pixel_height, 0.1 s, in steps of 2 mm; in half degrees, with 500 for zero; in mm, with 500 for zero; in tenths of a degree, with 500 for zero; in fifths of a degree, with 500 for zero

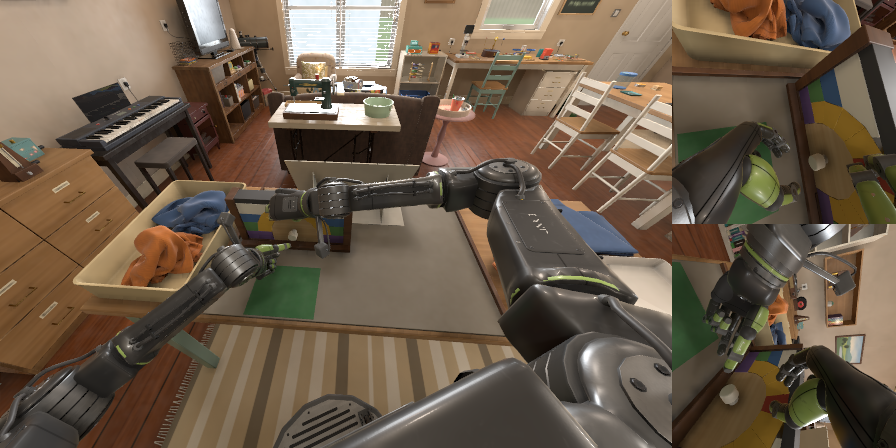R -136 424 456, -15 74 65, -99 -14 -7, 27, tips 15 25 125, 24 68 125, 7 68 125, -10 40 66, -22 39 60. L -160 509 402, 57 46 68, 72 -68 -15, 44, tips 15 -18 124, 24 -77 125, 6 -77 125, -10 -41 66, -22 -39 60. Base. Head -20 45. Camera 1386, 0 71 71, 100 0 0

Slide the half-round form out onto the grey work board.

R286215481500500500499t500500500i500500500m500500500r500500500l500500500 L286246431508482490502t500501500i500499500m500499500r500500500l500500500 B500500500
